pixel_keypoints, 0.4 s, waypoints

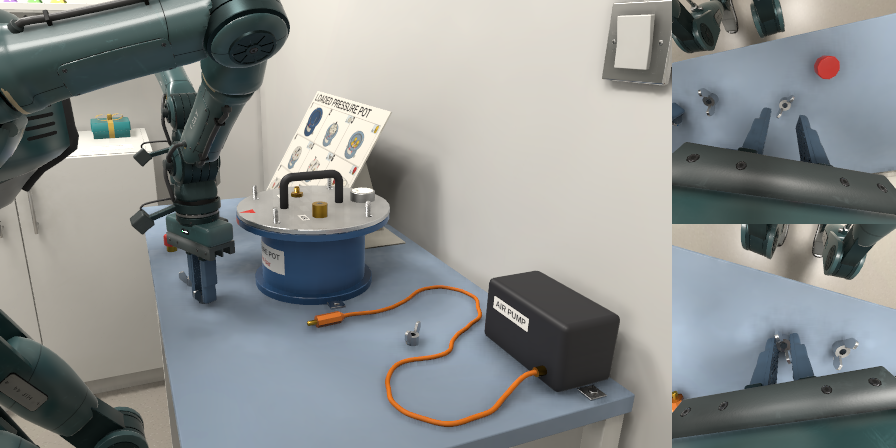R -207 107 883, 0 95 32, -75 -21 63, 17. L -254 3 1035, 0 95 33, 6 -33 94, 34. Base. Camera 402, 0 -95 -32

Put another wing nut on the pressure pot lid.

R362491500374603502362596498 L358447518368531517360547518 B500500500
